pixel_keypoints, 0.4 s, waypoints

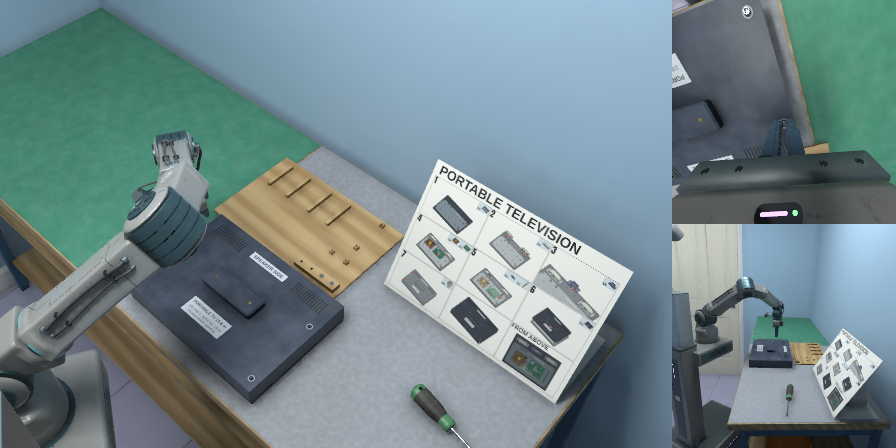R -306 9 1587, 1 66 75, -58 -60 54, 8. Base. Camera 1286, -1 -66 -75

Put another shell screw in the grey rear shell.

R351451508363513509358505506 B500500500
